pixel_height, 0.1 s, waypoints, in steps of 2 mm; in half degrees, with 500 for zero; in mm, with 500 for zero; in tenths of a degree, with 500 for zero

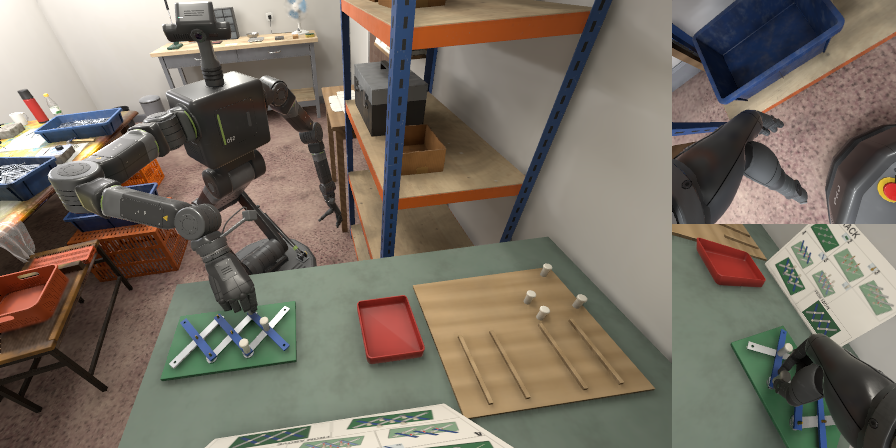R -233 579 409, 2 100 -3, 60 -4 -80, 1, tips 15 35 123, 16 57 125, 7 45 63, -10 43 56, -22 42 51. L -111 1125 1345, -51 84 -21, -84 -53 -12, 96, tips 15 12 123, 21 -106 124, 4 -106 125, -13 -107 122, -28 -104 102. Base. Camera 1472, -4 65 76, 100 6 0

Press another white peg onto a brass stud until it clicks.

R250308440501500501499t503523491i505477489m500500500r500500500l500500500 L328222174500500500500 B500500500
